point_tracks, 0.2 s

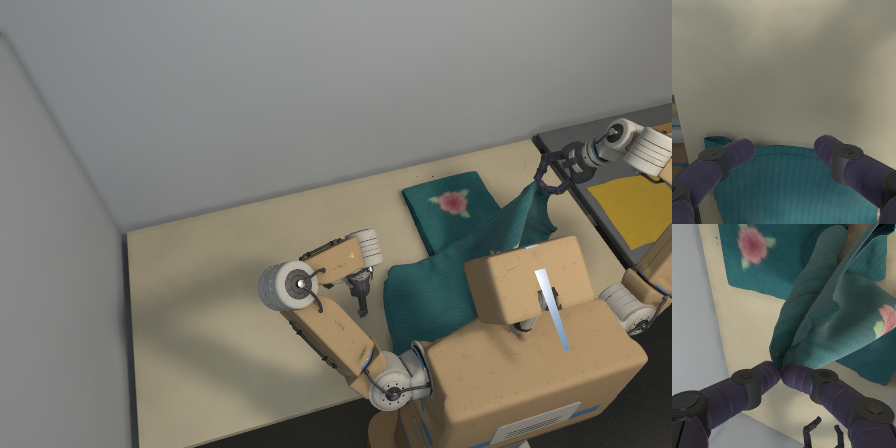R 490 -103 1285, -41 30 86, 27 94 -20, 0, tips 0 -10 144, 0 6 143. L 55 201 1387, 2 61 79, -28 -76 59, 40, tips 0 29 146, 0 -28 146. Base. Camera 1409, -3 -60 -80
0: (579.9, 160.0, 1.182)
1: (538.1, 176.2, 1.287)
2: (541.0, 183.9, 1.283)
3: (0.000, -0.010, 0.144)
4: (0.000, 0.006, 0.143)
10: (356.7, 276.2, 1.292)
11: (352.8, 291.1, 1.405)
12: (359.9, 310.6, 1.370)
13: (0.000, 0.029, 0.146)
14: (0.000, -0.028, 0.146)
base: (0.000, 0.000, 0.000)

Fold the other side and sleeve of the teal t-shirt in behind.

0: (580.0, 160.1, 1.181)
1: (538.2, 176.2, 1.287)
2: (541.1, 183.9, 1.283)
3: (0.000, 0.013, 0.130)
4: (0.000, -0.025, 0.122)
10: (356.6, 276.3, 1.292)
11: (352.8, 291.1, 1.405)
12: (359.9, 310.7, 1.370)
